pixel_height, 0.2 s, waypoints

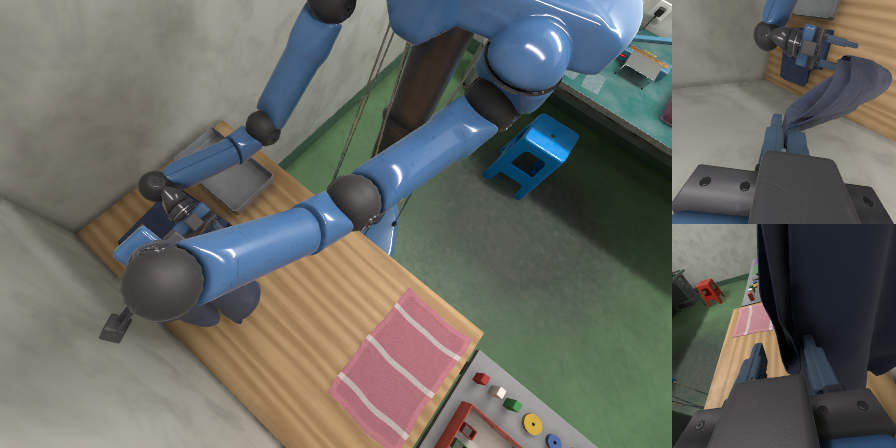R -216 805 234, 72 34 -60, -65 6 -75, 46. L -251 524 148, -45 81 37, 65 59 -48, 7. Base. Camera 1178, 7 93 36, 100 -8 0

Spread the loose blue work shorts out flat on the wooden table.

R224249373 L154250655500500500499 B500500500
